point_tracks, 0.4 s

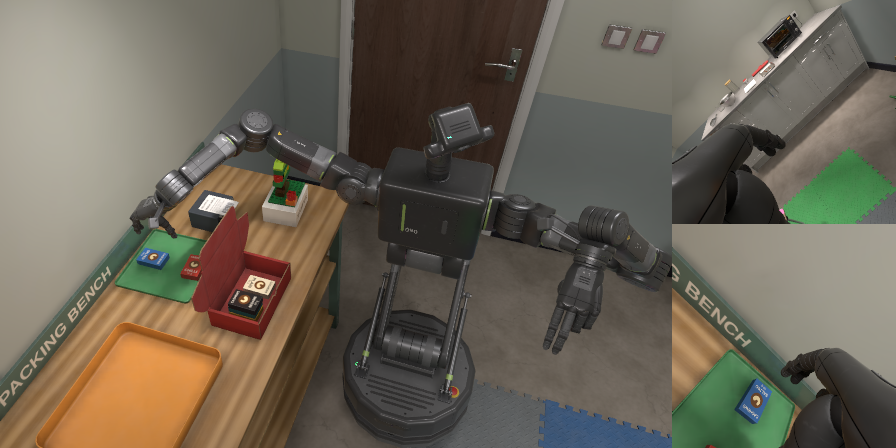R -508 21 1517, 2 61 79, -97 -17 16, 90, tips 15 -6 124, 24 99 126, 7 99 125, -10 40 66, -21 39 60. L 440 207 1073, -10 83 55, 45 -45 77, 96, tips 15 12 123, 24 -106 124, 6 -106 125, -10 -40 66, -21 -39 60. Base. Camera 1311, 2 -71 -70
0: (142.2, 203.3, 1.422)
1: (173.2, 233.9, 1.508)
2: (137.5, 227.1, 1.526)
3: (0.015, -0.006, 0.124)
4: (0.024, 0.099, 0.126)
5: (0.007, 0.099, 0.125)
6: (-0.010, 0.040, 0.066)
7: (-0.021, 0.039, 0.060)
10: (575.6, 280.0, 1.007)
11: (558.6, 309.7, 1.118)
12: (551.0, 344.7, 1.028)
13: (0.015, 0.012, 0.123)
14: (0.024, -0.106, 0.124)
15: (0.006, -0.106, 0.125)
16: (-0.010, -0.040, 0.066)
17: (-0.021, -0.039, 0.060)
base: (0.000, 0.000, 0.000)

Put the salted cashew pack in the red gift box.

0: (136.8, 216.5, 1.508)
1: (166.6, 244.0, 1.596)
2: (133.3, 236.7, 1.615)
5: (0.007, 0.100, 0.125)
10: (576.0, 280.0, 1.007)
11: (558.9, 309.8, 1.117)
12: (551.3, 344.7, 1.028)
